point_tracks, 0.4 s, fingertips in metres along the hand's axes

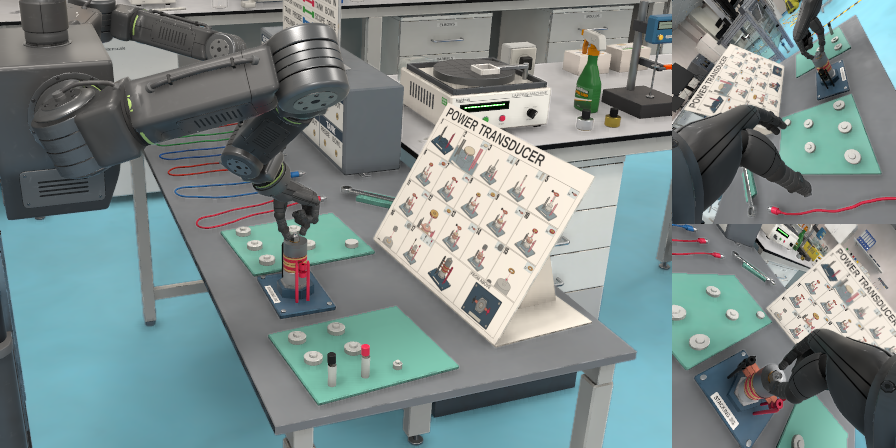R -71 14 1492, 0 91 42, 79 -26 56, 10, tips 13 24 104, 13 55 105, 5 37 63, -8 34 55, -18 33 50. L -152 -156 1725, -2 91 41, -80 -25 54, 76, tips 13 5 105, 20 -83 105, 5 -84 105, -8 -34 56, -17 -33 50. Base. Camera 753, 2 -91 -41
0: (293.0, 166.3, 1.442)
1: (287.3, 233.2, 1.484)
2: (301.3, 228.8, 1.501)
3 thumb: (0.013, 0.024, 0.104)
4 index: (0.013, 0.055, 0.105)
5 middle: (0.005, 0.037, 0.063)
6 ring: (-0.008, 0.034, 0.055)
7 little: (-0.018, 0.033, 0.050)
10: (258.0, 86.4, 1.676)
11: (241.5, 140.1, 1.751)
12: (277.5, 149.9, 1.699)
13 thumb: (0.013, 0.005, 0.105)
14 index: (0.020, -0.083, 0.105)
15 middle: (0.005, -0.084, 0.105)
16 ring: (-0.008, -0.034, 0.056)
17 little: (-0.017, -0.033, 0.050)
base: (0.000, 0.000, 0.000)

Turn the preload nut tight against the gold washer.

0: (293.0, 169.0, 1.441)
1: (288.7, 236.2, 1.483)
2: (300.7, 230.3, 1.503)
6 ring: (-0.008, 0.034, 0.054)
7 little: (-0.017, 0.033, 0.050)
10: (258.1, 86.3, 1.676)
11: (241.7, 140.0, 1.750)
12: (277.6, 149.8, 1.698)
